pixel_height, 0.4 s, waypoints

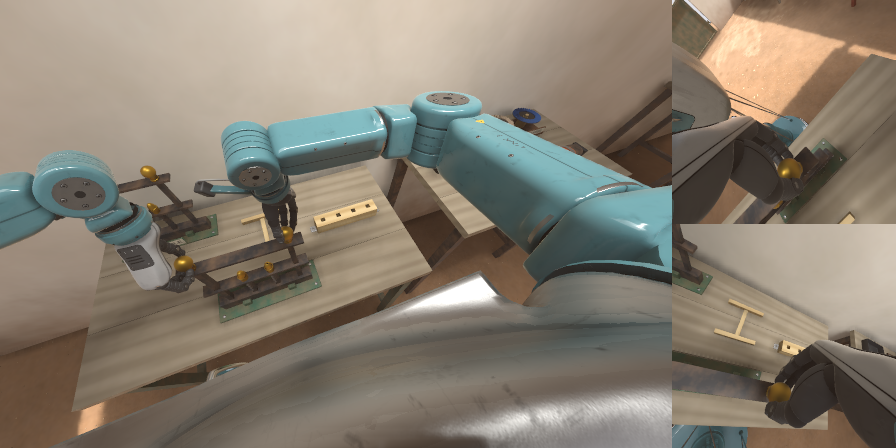R -115 426 255, 1 91 -41, 13 41 90, 26, tips 15 24 124, 21 64 125, 4 67 125. L -312 426 175, -5 91 41, -27 -41 87, 26, tips 15 -23 124, 21 -64 125, 4 -65 125. Base. Head -21 57. Camera 727, 0 84 54, 100 0 0

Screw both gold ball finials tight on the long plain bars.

R284230301500580500485t501510498i499493498m500497499 L180264302500580501485t500491499i500506499m500504499 B500500500 E500500
